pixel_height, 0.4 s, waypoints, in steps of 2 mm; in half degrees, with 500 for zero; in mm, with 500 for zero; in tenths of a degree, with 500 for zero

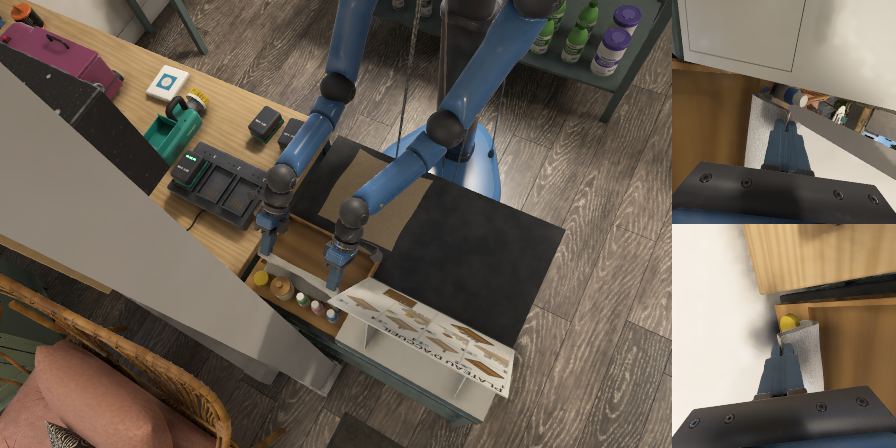R -385 1301 486, -34 72 -60, 36 69 62, 3. L -197 1302 377, -34 72 -60, -36 -69 -63, 3. Base. Camera 2278, -13 91 39, 99 14 0

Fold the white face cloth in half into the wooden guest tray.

R277240469504500498502 L341273468504500498503 B500500500
